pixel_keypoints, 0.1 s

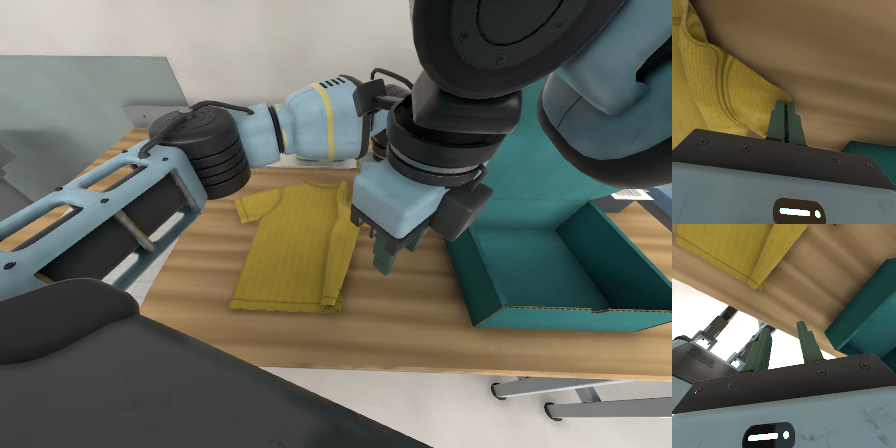R 69 30 260, 0 64 77, 76 -50 41, 36. L 105 -45 543, 1 72 69, 100 5 -6, 2. Base. Head 20 50. Camera 401, 0 -64 -76

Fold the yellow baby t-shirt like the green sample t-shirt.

R593403502 L550400502546470500540469500 B500500500
